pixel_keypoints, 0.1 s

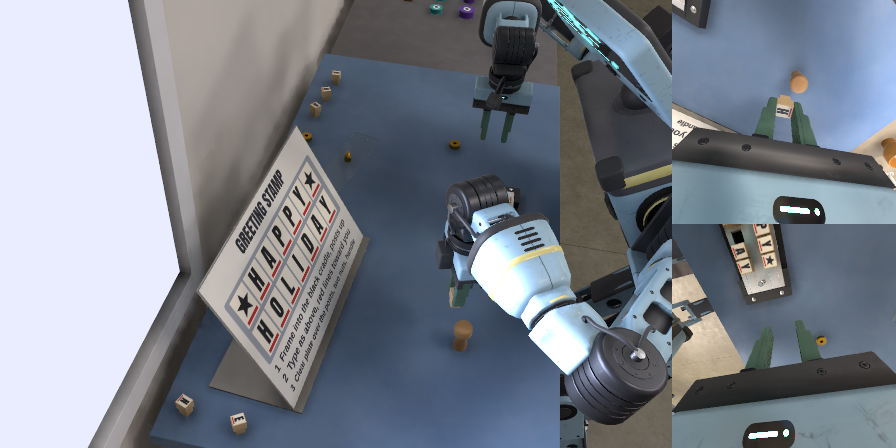R 331 -188 1496, -2 73 69, -98 -16 14, 32. L 204 116 1202, -2 72 70, 9 69 -71, 21. Base. Camera 1033, 2 -72 -69

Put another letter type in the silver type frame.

R654272526656347525633342525 L644496531637579533629561525 B500500500
